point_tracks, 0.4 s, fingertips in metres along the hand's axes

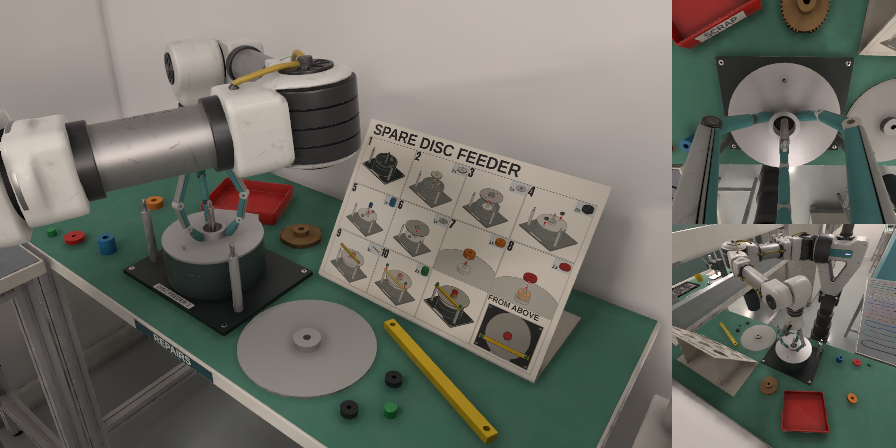R -220 8 1020, 0 86 51, 37 48 -80, 43, tips 0 -27 199, 24 14 199, -24 14 199. Base. Camera 627, 0 -86 -51
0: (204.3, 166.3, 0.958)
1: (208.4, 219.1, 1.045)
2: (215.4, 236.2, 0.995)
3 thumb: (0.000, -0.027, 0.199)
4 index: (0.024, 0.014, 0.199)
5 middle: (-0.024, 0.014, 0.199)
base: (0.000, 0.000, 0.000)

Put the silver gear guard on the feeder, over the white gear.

0: (202.9, 156.2, 0.949)
1: (206.9, 209.5, 1.038)
2: (214.6, 228.2, 0.982)
3 thumb: (0.000, -0.031, 0.199)
4 index: (0.027, 0.016, 0.199)
5 middle: (-0.028, 0.016, 0.199)
